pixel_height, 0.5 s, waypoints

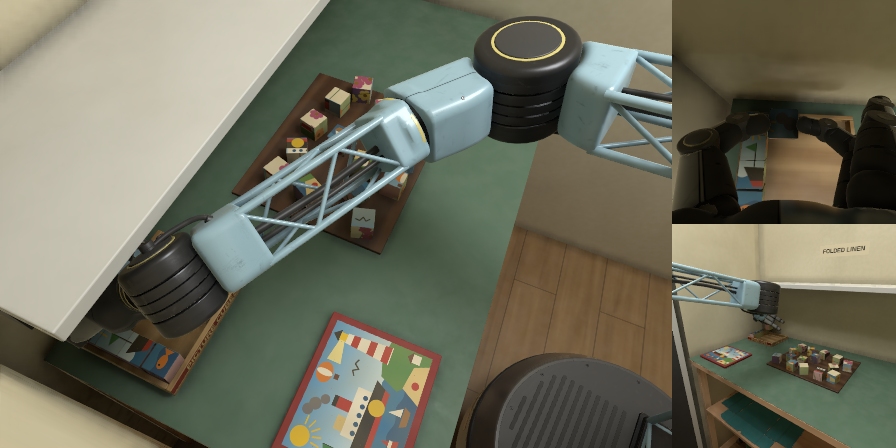R -336 637 292, -64 70 31, 41 -2 91, 32, tips 0 -29 157, 30 113 167, 0 26 160, -30 110 167. Camera 738, 1 84 54, 100 -1 0

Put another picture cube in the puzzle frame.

R105292081500500500496t500502499i500504497m500498500r500500500
